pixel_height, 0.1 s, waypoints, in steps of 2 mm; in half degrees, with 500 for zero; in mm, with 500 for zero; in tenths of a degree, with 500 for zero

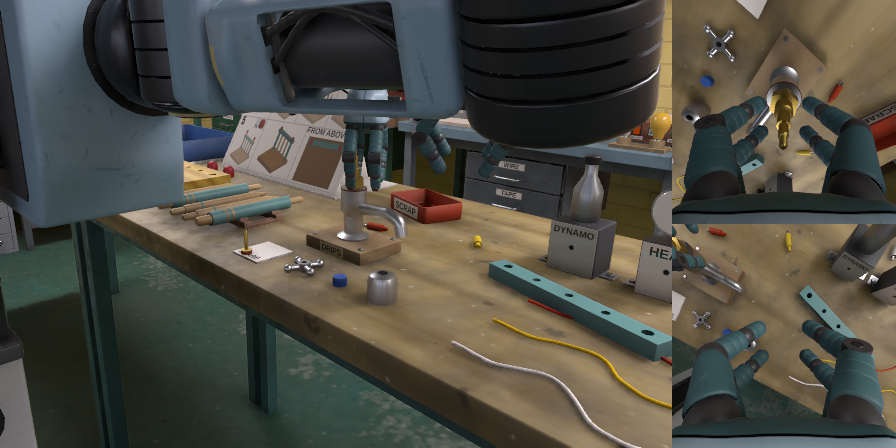R 153 127 675, 12 91 38, 95 0 -30, 37, tips 18 -26 131, 19 27 131, -19 26 131, -19 -26 131. L 47 195 865, 0 100 0, 19 0 98, 37, tips 19 27 131, 19 -27 131, -19 -26 131, -19 26 131. Base. Camera 1174, 0 30 95, 100 -1 0

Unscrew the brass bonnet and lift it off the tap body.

R464156524500500500499t500499500i500500500m500500500r500500500 L363177490501552500499t500500500i500499500m500500500r500500500 B500500500
